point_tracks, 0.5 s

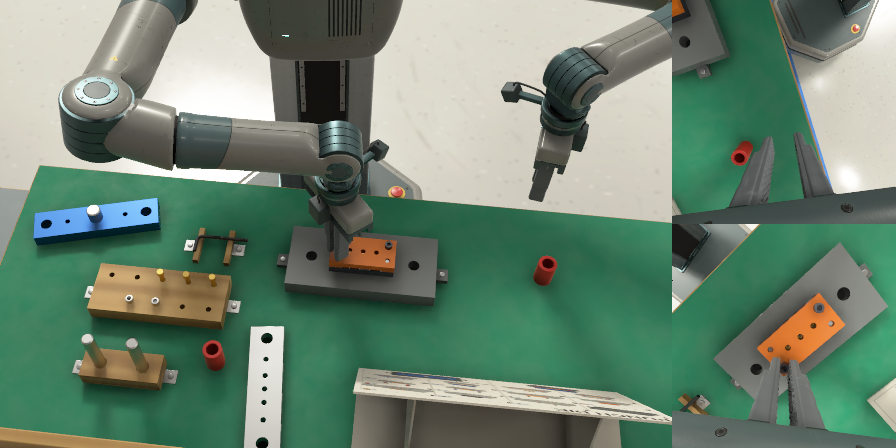R 3 41 1396, 0 56 83, 55 69 -47, 11. L 346 -65 1407, 0 56 83, 28 -79 54, 28. Base. Camera 2117, 0 -56 -83
0: (336.8, 206.4, 1.297)
1: (331.6, 241.0, 1.403)
2: (341.8, 254.0, 1.388)
10: (553.0, 139.3, 1.307)
11: (539.9, 174.0, 1.419)
12: (535.8, 195.4, 1.394)
base: (0.000, 0.000, 0.000)

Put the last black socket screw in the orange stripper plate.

0: (337.2, 208.8, 1.302)
1: (333.7, 245.3, 1.406)
2: (340.2, 253.6, 1.397)
10: (553.1, 139.3, 1.307)
11: (540.1, 174.1, 1.420)
12: (535.9, 195.5, 1.394)
